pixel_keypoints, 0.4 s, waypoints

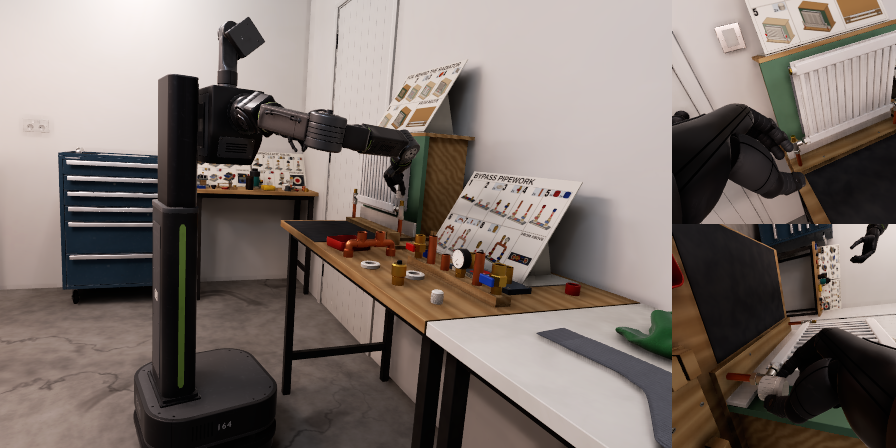R 206 -106 1453, 40 78 49, -57 -20 79, 10, tips 13 22 104, 14 53 105, 5 38 53, -9 36 47, -18 35 43. L -153 -320 1890, 31 92 -26, -93 23 -29, 24, tips 13 -21 105, 18 -57 105, 3 -57 105, -11 -57 102, -23 -59 91. Base. Camera 1078, 7 -99 -16

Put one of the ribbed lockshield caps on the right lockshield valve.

R556404558567448566562447557t502517495i502483494m500500500r500499500l500500500 L455350501457389500469385501t500501499i499500500r500500500l500500500 B500500500
